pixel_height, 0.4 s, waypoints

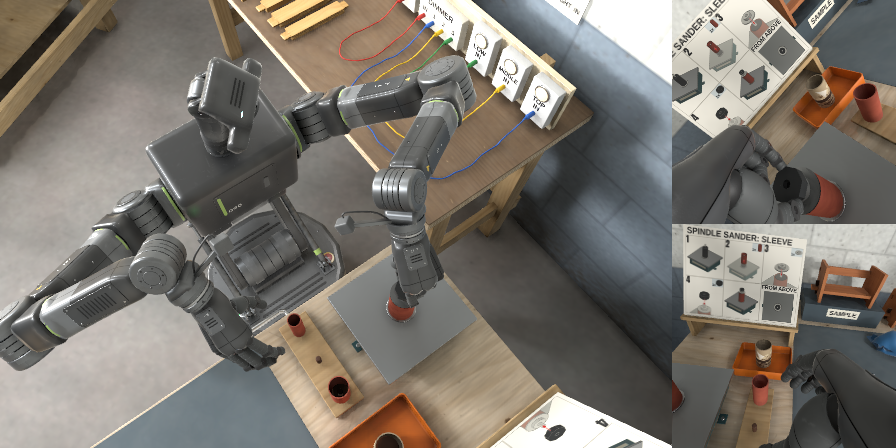R -158 846 210, 47 87 17, 35 0 -93, 74, tips 15 2 125, 21 91 126, 4 91 126, -13 92 121, -28 93 108. L 87 902 295, 1 100 1, -31 0 95, 19, tips 16 -23 124, 14 -70 125, 7 -44 64, -10 -41 57, -22 -40 51. Base. Camera 1099, -4 90 43, 100 5 0

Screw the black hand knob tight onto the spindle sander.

R267327254500500500501t500499500i500500500m500500500r500500500l500500500 L405288198500560501485t505458481i509545477m500499499r500498499l500500500 B500500500
